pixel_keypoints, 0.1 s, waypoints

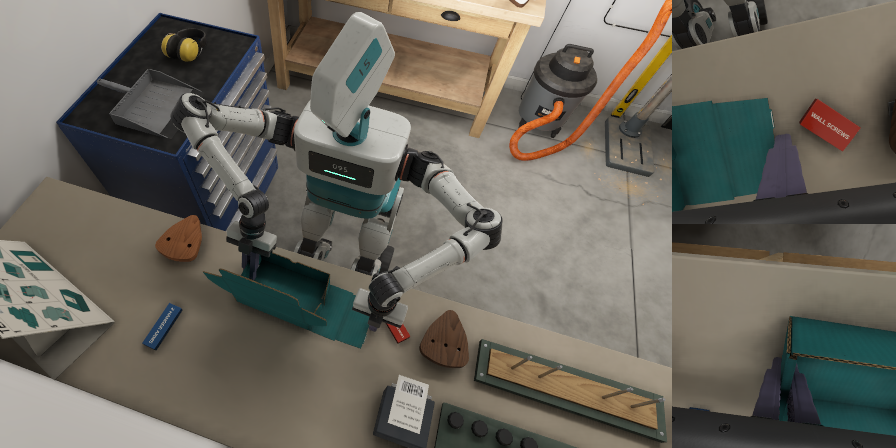R -254 151 1225, -16 78 60, 93 33 -17, 9. L 106 284 1165, -3 52 85, 93 32 -17, 0. Base. Camera 1151, 3 -52 -85

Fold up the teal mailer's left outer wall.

R415531503410573503416578504 L540626495539650495532646495 B500500500
